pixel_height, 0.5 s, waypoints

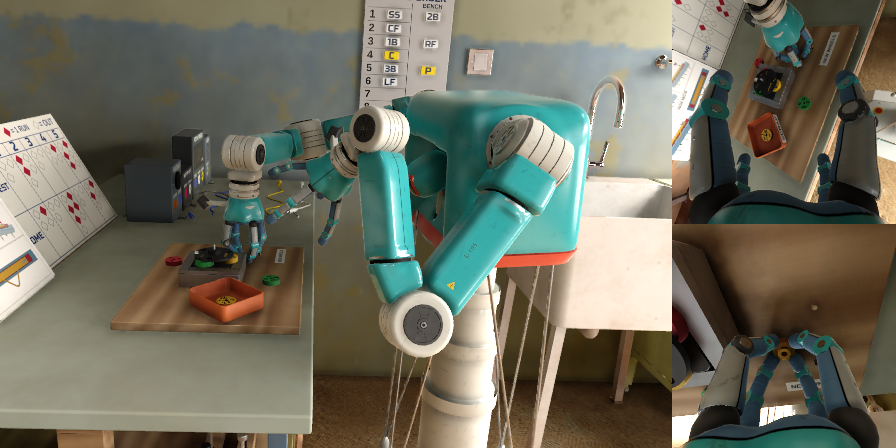R -172 402 1123, 1 100 0, 80 -1 60, 20, tips 0 -16 124, 16 0 124, 0 17 124, -16 0 124. L -53 247 953, -58 69 44, 52 -10 85, 126, tips 0 73 123, 73 0 123, 0 -73 123, -73 0 123. Base. Camera 431, 1 28 96, 100 -5 0

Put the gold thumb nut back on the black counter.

R243252031500500500484t500512493i483500490m500482490r517500490 L298205183511487492482t500487500i487500500m500513500r513500500 B500500500
